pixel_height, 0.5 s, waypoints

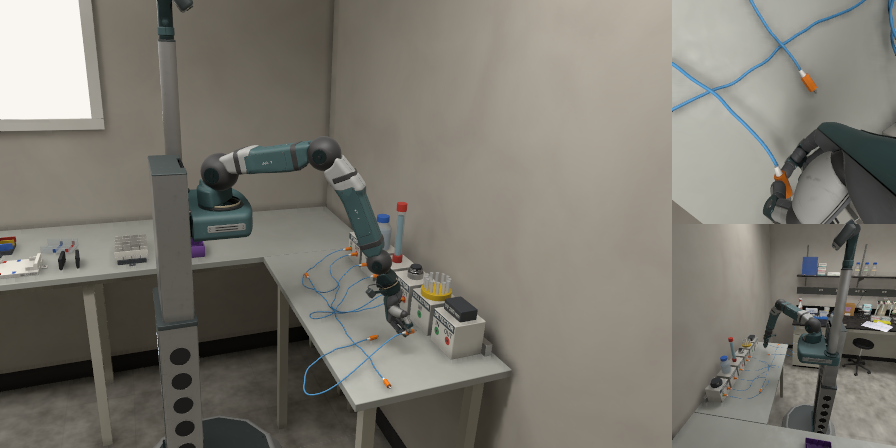R 260 825 1361, 63 51 -59, -11 81 58, 2, tips 20 34 107, 19 57 108, 7 45 63. Camera 897, 1 34 94, 100 -4 0

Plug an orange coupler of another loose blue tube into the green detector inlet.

R426334044501489505498t500525483i506477481m500500500
